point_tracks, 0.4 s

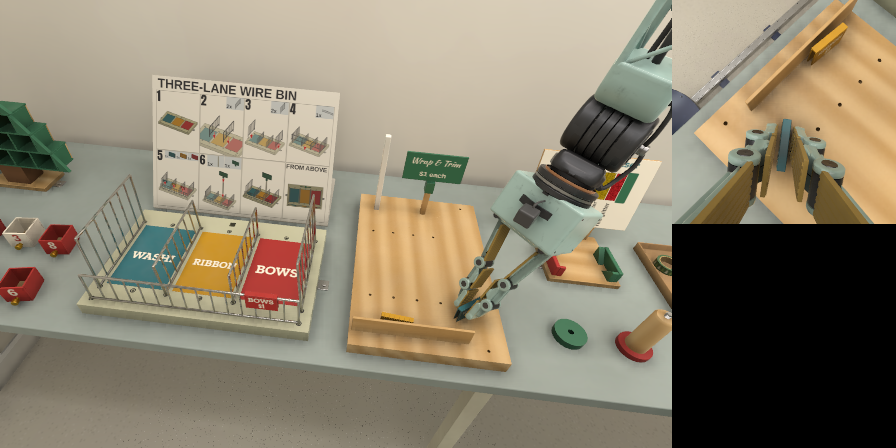R 247 141 697, -38 79 48, -49 -61 62, 17. Camera 603, 6 -73 -68
0: (511.5, 250.7, 0.639)
1: (479.2, 308.7, 0.686)
2: (464.6, 293.6, 0.709)

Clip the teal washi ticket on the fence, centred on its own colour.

0: (511.7, 251.2, 0.639)
1: (475.7, 305.3, 0.691)
2: (467.9, 297.1, 0.703)
